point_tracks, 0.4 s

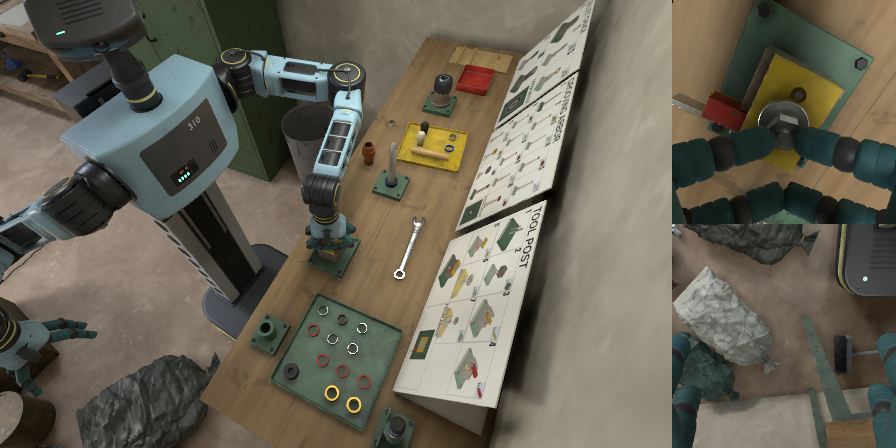R -572 274 752, 9 56 83, 54 -72 43, 112, tips 19 -66 131, 19 66 131, -19 66 131, -19 -66 131. L -10 55 939, 8 56 83, 100 -4 -8, 8, tips 19 12 108, 19 -13 108, -19 -6 108, -19 6 108. Base. Camera 1741, -9 -56 -83
0: (10.0, 338.8, 0.653)
1: (29.1, 384.9, 0.724)
2: (84.5, 328.7, 0.780)
3: (0.019, -0.066, 0.131)
4: (0.019, 0.066, 0.131)
5: (-0.019, 0.066, 0.131)
6: (-0.019, -0.066, 0.131)
10: (326.2, 217.9, 0.839)
11: (336.5, 244.2, 0.937)
12: (325.5, 244.5, 0.940)
13: (0.019, 0.012, 0.108)
14: (0.019, -0.013, 0.108)
15: (-0.019, -0.006, 0.108)
16: (-0.019, 0.006, 0.108)
base: (0.000, 0.000, 0.000)

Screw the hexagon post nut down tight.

0: (10.1, 338.8, 0.653)
1: (29.2, 385.0, 0.724)
2: (84.6, 328.8, 0.780)
10: (319.3, 215.5, 0.847)
11: (326.7, 244.8, 0.941)
12: (323.0, 239.2, 0.951)
13: (0.019, 0.007, 0.105)
14: (0.019, -0.006, 0.104)
15: (-0.019, -0.001, 0.104)
16: (-0.019, 0.001, 0.104)
